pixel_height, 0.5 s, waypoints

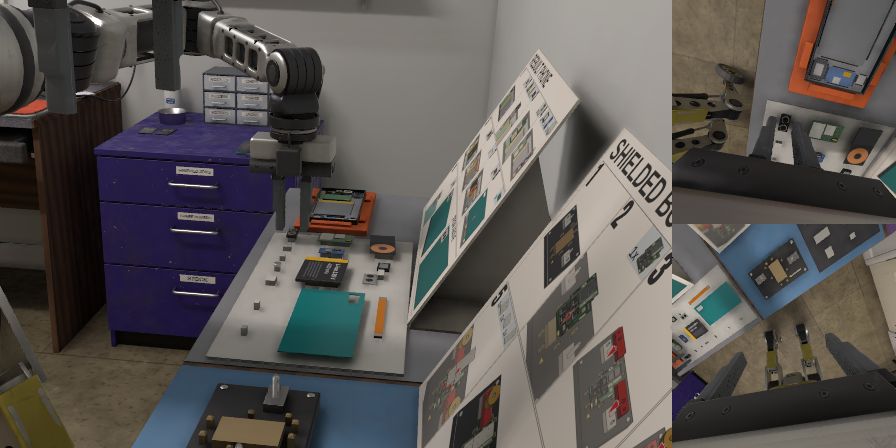R -166 109 617, 0 100 0, -45 0 -89, 110. L -48 367 1043, 0 100 -1, 99 0 -12, 23. Base. Camera 394, 1 33 94, 100 -3 0

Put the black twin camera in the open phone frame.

R118084285 L292224022500500500477
